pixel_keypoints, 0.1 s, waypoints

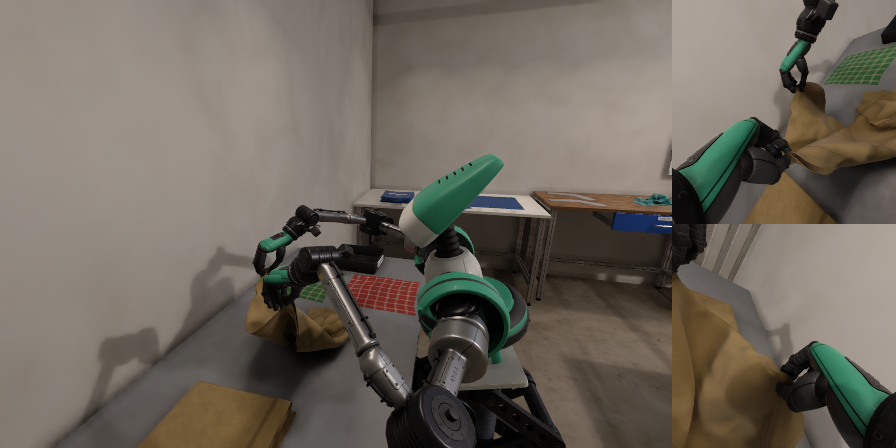R -214 154 1032, -22 96 15, -81 -10 -57, 0, tips 15 43 122, 20 59 125, 4 58 126, -13 53 121, -28 54 109. L -121 193 804, -14 88 44, 67 42 -61, 0, tips 16 -50 121, 22 -61 126, 5 -48 123, -12 -50 122, -27 -52 109. Base. Camera 681, -1 -96 -29

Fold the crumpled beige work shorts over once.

R444502513437556509434556514t504526486i500482493m500491495r500501500l500500500 L451547491450613490445607490t503479488i498521492m500503498r500500500l500499500 B500500500
